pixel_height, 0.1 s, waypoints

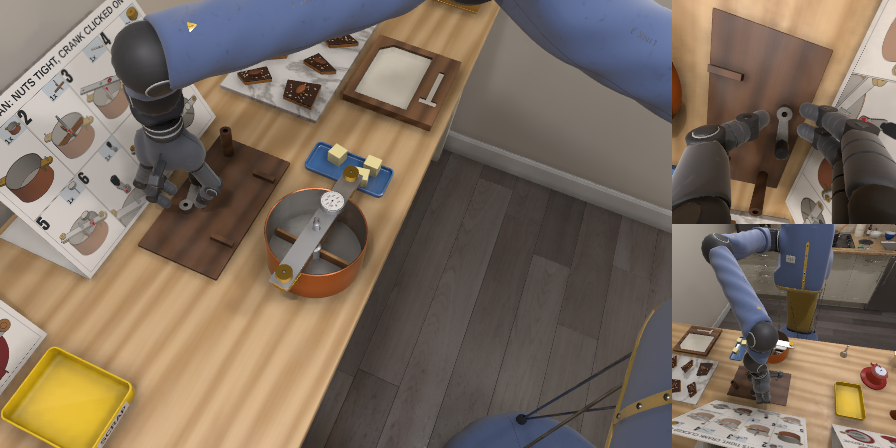R -218 850 593, 0 100 0, -98 0 18, 38, tips 0 -31 176, 15 30 178, -15 30 178. Camera 901, 6 84 54, 100 -7 0

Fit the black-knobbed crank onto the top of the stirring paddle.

R183198043500500500501t500500500i500500500m500500500
